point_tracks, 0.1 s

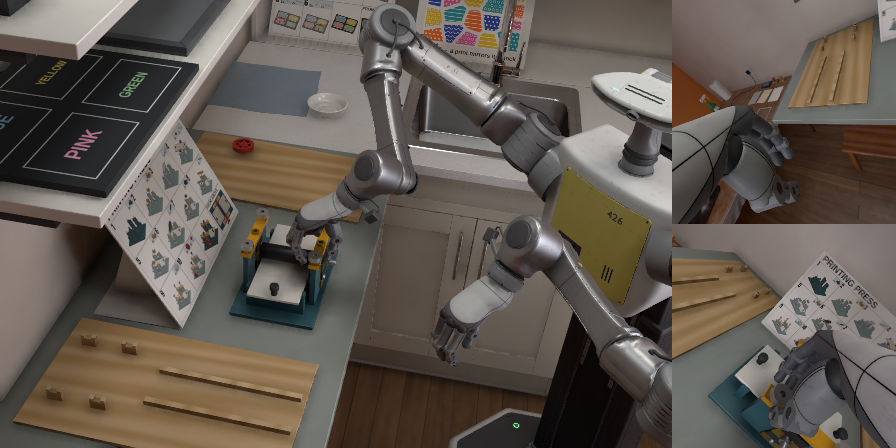R -43 64 1735, -6 79 61, -100 -6 -2, 31, tips 15 27 134, 26 74 136, 7 74 135, -11 43 71. L 211 214 1489, -6 79 60, 84 -28 46, 30, tips 15 -28 134, 25 -74 135, 7 -73 135, -11 -74 131. Base. Camera 1235, 6 -80 -60
0: (316.7, 207.6, 1.661)
1: (326.2, 255.1, 1.735)
2: (301.6, 253.7, 1.734)
3: (0.015, 0.027, 0.134)
4: (0.026, 0.074, 0.136)
5: (0.007, 0.074, 0.135)
6: (-0.011, 0.043, 0.071)
10: (465.9, 294.0, 1.417)
11: (466.1, 339.8, 1.500)
12: (444.2, 349.6, 1.478)
13: (0.015, -0.028, 0.134)
14: (0.025, -0.074, 0.135)
15: (0.007, -0.073, 0.135)
16: (-0.011, -0.074, 0.131)
base: (0.000, 0.000, 0.000)

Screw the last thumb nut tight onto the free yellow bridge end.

0: (316.4, 206.9, 1.663)
1: (322.9, 254.1, 1.737)
2: (304.2, 254.0, 1.734)
3: (0.016, 0.034, 0.135)
4: (0.025, 0.068, 0.136)
5: (0.007, 0.067, 0.136)
10: (465.4, 293.7, 1.417)
11: (465.7, 339.6, 1.501)
12: (443.8, 349.4, 1.478)
